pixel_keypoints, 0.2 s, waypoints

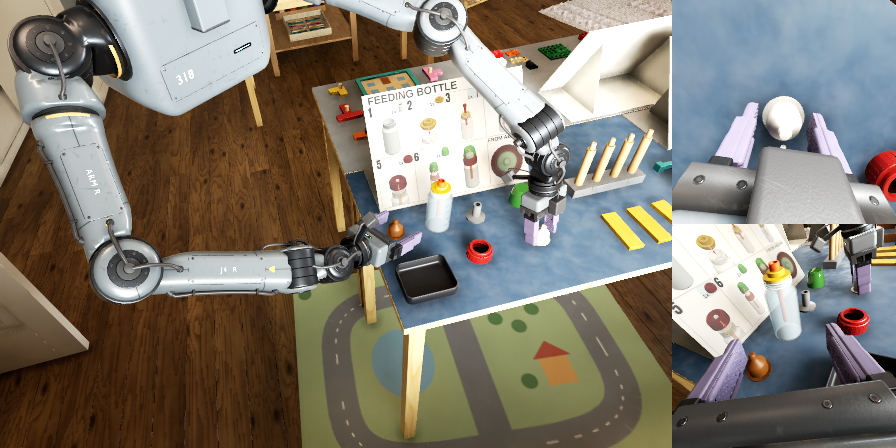R 141 8 983, 73 -34 60, 68 48 -55, 86. L 488 21 1052, 20 80 57, -84 44 -32, 56. Base. Camera 1592, -9 -69 -72

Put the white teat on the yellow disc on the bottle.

R525534500 L705449500694519503710504496 B500500500
